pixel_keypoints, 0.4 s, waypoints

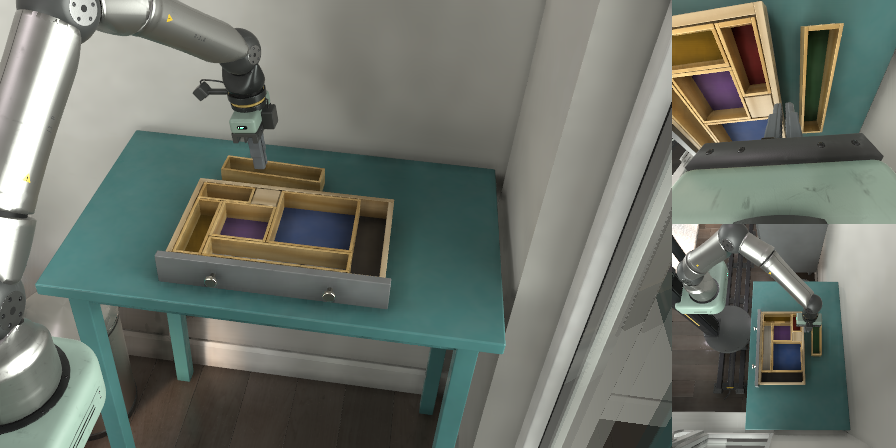R -144 -121 1359, 10 78 62, 16 -63 76, 5. Camera 884, 4 -77 -64

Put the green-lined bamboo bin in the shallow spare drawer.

R435312539434398538438385540
